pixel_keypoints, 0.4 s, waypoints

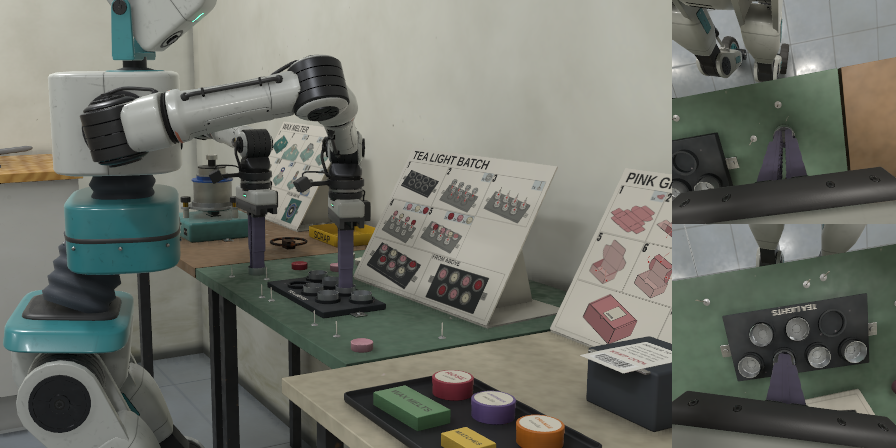R 18 114 1705, 0 98 18, -17 -17 97, 0. L -168 88 1923, 1 98 17, -42 -16 89, 6. Base. Camera 1242, -1 -98 -18

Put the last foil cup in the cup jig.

R506467484508565479504558489 L426456483425538485430542482 B500500500
